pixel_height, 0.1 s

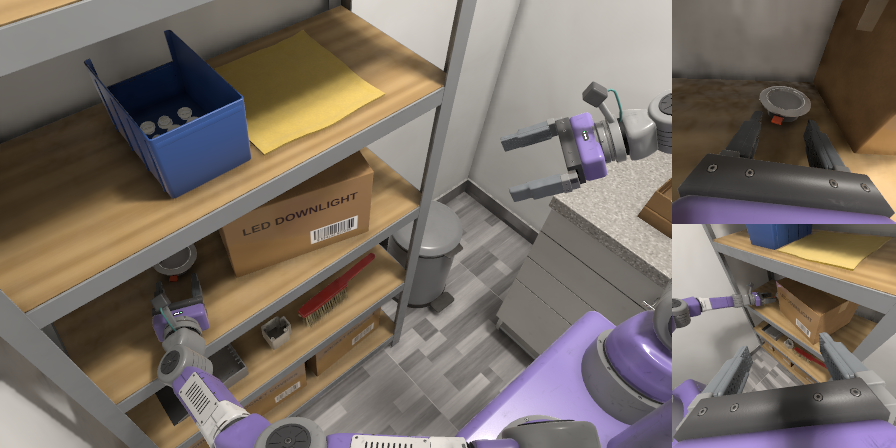R 285 571 569, -87 49 9, 6 -8 100, 94. L -324 896 547, -30 26 92, 95 1 31, 60. Camera 933, 0 78 62, 100 0 0

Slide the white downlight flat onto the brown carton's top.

R514166362 L176279033500500500494
